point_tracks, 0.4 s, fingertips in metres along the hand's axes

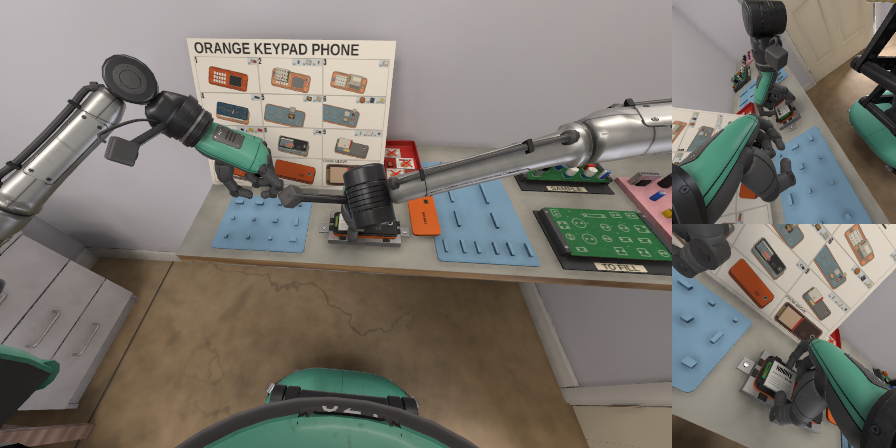R 33 -2 504, 1 59 81, 7 -81 59, 23, tips 16 21 106, 17 73 108, 6 45 63, -10 43 56, -22 41 51. L -143 -49 446, 1 58 81, -100 0 1, 5, tips 18 -33 107, 18 -62 108, 6 -43 74, -10 -40 66, -21 -39 59. Base. Head 5 46. Camera 428, -1 -59 -80
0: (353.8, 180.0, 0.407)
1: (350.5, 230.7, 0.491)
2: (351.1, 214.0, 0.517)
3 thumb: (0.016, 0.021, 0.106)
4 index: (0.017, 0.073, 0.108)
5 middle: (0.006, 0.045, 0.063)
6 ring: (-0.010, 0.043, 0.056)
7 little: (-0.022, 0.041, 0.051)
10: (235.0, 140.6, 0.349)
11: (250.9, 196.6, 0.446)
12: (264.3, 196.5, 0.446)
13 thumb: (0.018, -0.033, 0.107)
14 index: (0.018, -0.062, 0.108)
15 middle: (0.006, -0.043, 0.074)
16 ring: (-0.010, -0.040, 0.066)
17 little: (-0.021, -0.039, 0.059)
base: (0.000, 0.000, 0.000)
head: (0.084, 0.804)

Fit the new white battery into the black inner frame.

0: (353.5, 179.6, 0.409)
1: (350.3, 227.2, 0.497)
2: (350.7, 216.4, 0.514)
3 thumb: (0.016, 0.026, 0.105)
4 index: (0.018, 0.065, 0.106)
6 ring: (-0.010, 0.043, 0.055)
7 little: (-0.021, 0.041, 0.051)
10: (235.0, 140.6, 0.349)
11: (250.8, 196.5, 0.446)
12: (264.4, 196.5, 0.446)
13 thumb: (0.018, -0.032, 0.107)
14 index: (0.018, -0.061, 0.108)
17 little: (-0.022, -0.039, 0.059)
